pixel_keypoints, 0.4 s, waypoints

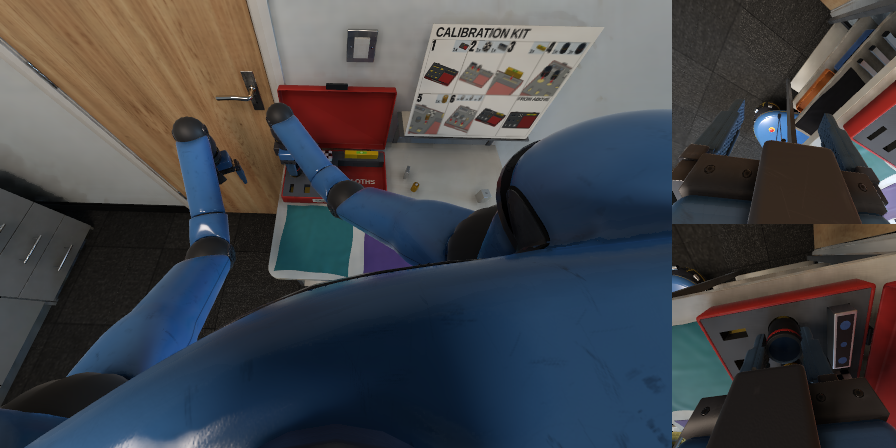R -156 -211 858, 1 40 92, 3 -92 40, 41. L -362 -136 782, 0 41 91, 93 -34 15, 94. Base. Head -22 66. Camera 775, 0 -41 -91

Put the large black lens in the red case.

R451381507456424509458407503 L375404500 B500500500
